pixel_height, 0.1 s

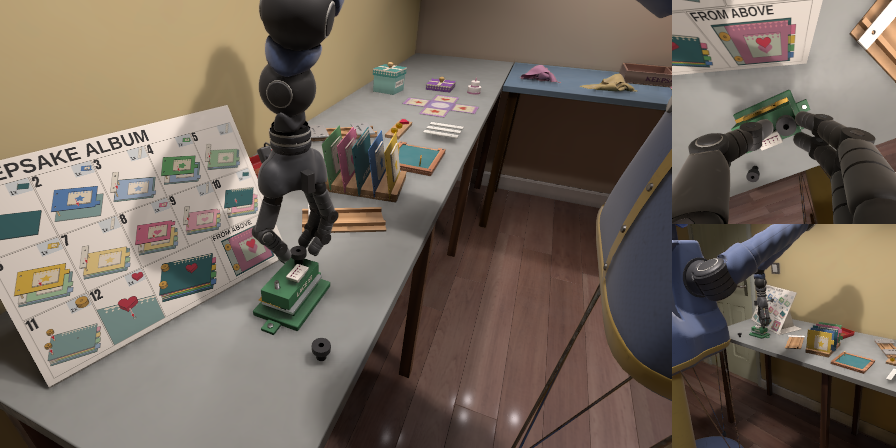R -61 415 585, 1 100 1, 79 -1 61, 27, tips 0 -26 176, 15 24 178, -15 24 178. Base. Camera 509, 1 54 84, 100 -1 0

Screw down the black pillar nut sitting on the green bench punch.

R296244095499448501499t500501500i500500500m500500500 B500500500
